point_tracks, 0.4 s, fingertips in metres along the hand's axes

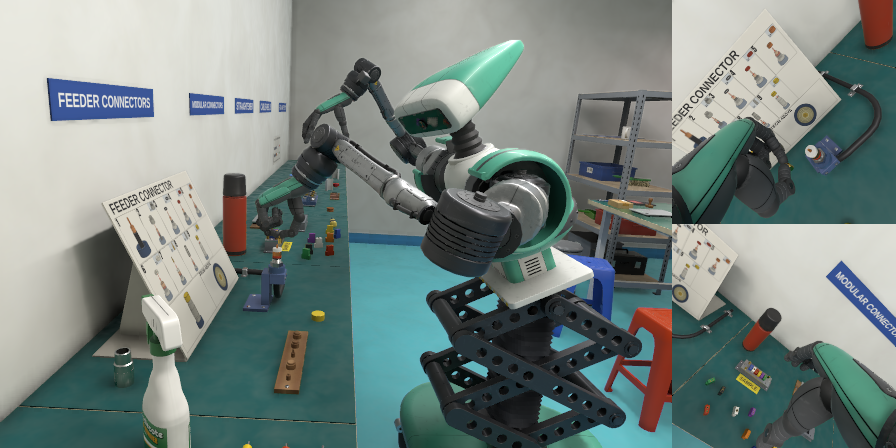R -25 -238 1328, -4 97 23, -100 -3 -6, 96, tips 15 -12 123, 21 106 124, 4 106 125, -13 107 122, -28 104 102. L -115 32 925, -5 97 22, 98 9 -19, 0, tips 18 -38 106, 19 -52 108, 6 -44 63, -10 -42 57, -22 -42 51. Camera 1075, 5 -97 -24
0: (328.0, 95.3, 1.300)
1: (346.6, 140.0, 1.332)
2: (305.8, 138.2, 1.325)
3 thumb: (0.015, -0.012, 0.123)
4 index: (0.021, 0.106, 0.124)
5 middle: (0.004, 0.106, 0.125)
6 ring: (-0.013, 0.107, 0.122)
7 little: (-0.028, 0.104, 0.102)
10: (278.1, 178.9, 0.898)
11: (281.8, 239.8, 0.923)
12: (272.1, 238.8, 0.927)
13 thumb: (0.018, -0.038, 0.106)
14 index: (0.019, -0.052, 0.108)
15 middle: (0.006, -0.044, 0.063)
16 ring: (-0.010, -0.042, 0.057)
17 little: (-0.022, -0.042, 0.051)

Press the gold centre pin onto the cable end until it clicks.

0: (327.9, 95.4, 1.300)
1: (346.6, 140.0, 1.332)
2: (305.7, 138.3, 1.324)
10: (276.7, 178.0, 0.931)
11: (279.6, 236.9, 0.956)
12: (270.3, 235.8, 0.960)
13 thumb: (0.018, -0.042, 0.104)
14 index: (0.019, -0.049, 0.106)
15 middle: (0.006, -0.045, 0.063)
16 ring: (-0.011, -0.042, 0.057)
17 little: (-0.021, -0.042, 0.051)
